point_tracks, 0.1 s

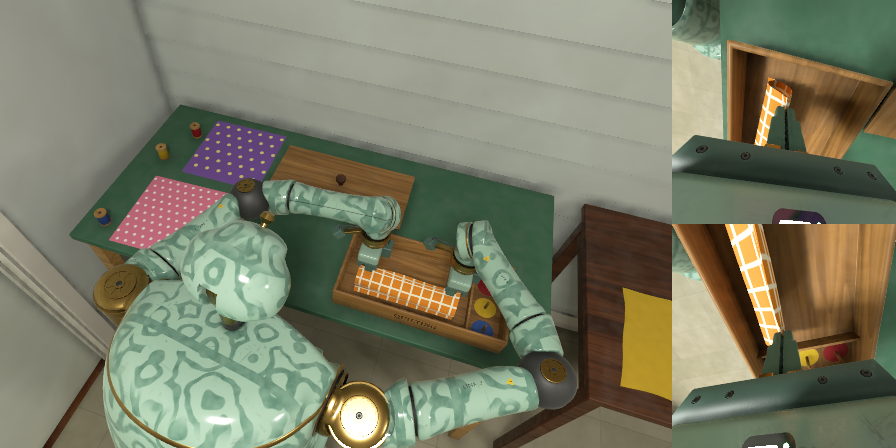R 281 160 1061, -3 61 79, 32 -75 58, 2. L 85 104 1096, -3 60 80, 31 -75 58, 2. Base. Camera 1035, 3 -60 -80
0: (463.2, 262.3, 0.966)
1: (449.5, 292.4, 1.055)
2: (451.0, 284.9, 1.068)
10: (373.6, 237.1, 1.000)
11: (369.8, 260.9, 1.103)
12: (367.5, 267.8, 1.090)
base: (0.000, 0.000, 0.000)

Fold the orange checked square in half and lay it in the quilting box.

0: (462.1, 258.6, 1.003)
1: (449.1, 287.4, 1.093)
2: (450.4, 280.8, 1.105)
10: (375.2, 234.4, 1.039)
11: (371.4, 257.8, 1.141)
12: (369.4, 264.0, 1.129)
